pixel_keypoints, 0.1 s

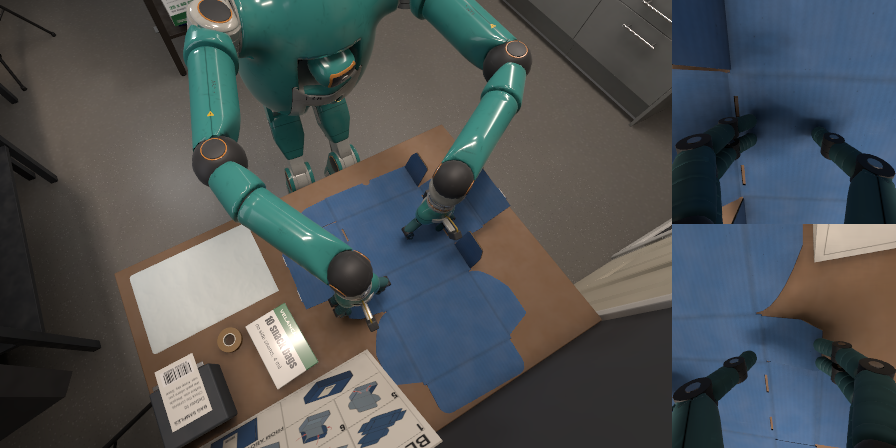R 57 163 757, 15 36 92, -90 44 -3, 64, tips 0 -39 145, 12 40 146, -12 43 147. L 219 13 859, 0 41 91, -91 38 -17, 60, tips 0 39 145, 12 -38 147, -12 -38 146. Base. Camera 808, 1 -40 -92

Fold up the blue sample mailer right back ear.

R520593481540597484510621485t500500500i500494500m500489499 L597479523569519519599500521t500503501i500502500m500503502
